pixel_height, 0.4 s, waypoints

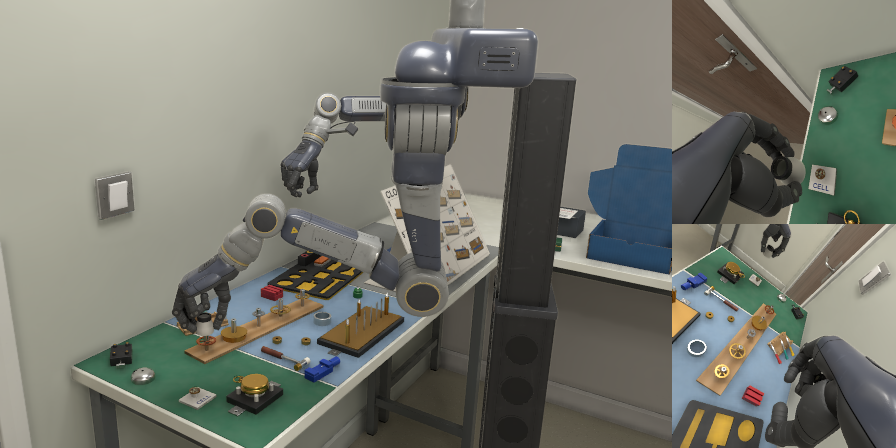R -76 404 1518, 1 100 1, -61 1 -79, 14, tips 17 26 106, 17 65 108, 6 43 74, -10 40 66, -22 39 59. L -231 512 1027, -1 100 0, 100 1 9, 26, tips 15 -26 124, 24 -67 125, 7 -66 125, -10 -43 56, -22 -42 50. Base. Camera 666, 0 30 95, 100 -2 0

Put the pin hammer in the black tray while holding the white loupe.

R297193294499498501497t500502499i502494499m500500498r500501498l501500499 L202322160500503500485t501487497i499506498m500508497r500500500l501501500 B500500500
